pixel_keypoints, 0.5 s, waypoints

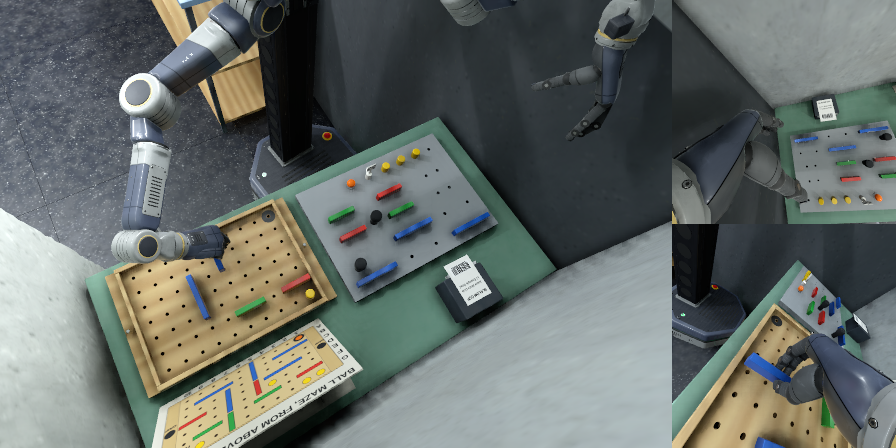R -311 61 981, -7 38 92, 87 -43 24, 9, tips 15 34 124, 24 58 125, 6 58 126, -10 43 55, -22 42 50. L 422 -217 746, -49 28 83, -64 -75 -12, 96, tips 15 12 123, 21 -106 124, 4 -106 125, -13 -107 122, -28 -104 102. Base. Camera 1035, 8 -38 -92

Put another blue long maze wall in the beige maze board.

R366511508373538508381534506t502518494i498491497m500490496r500500500l500500500 L786274500700294500735365500 B500500500
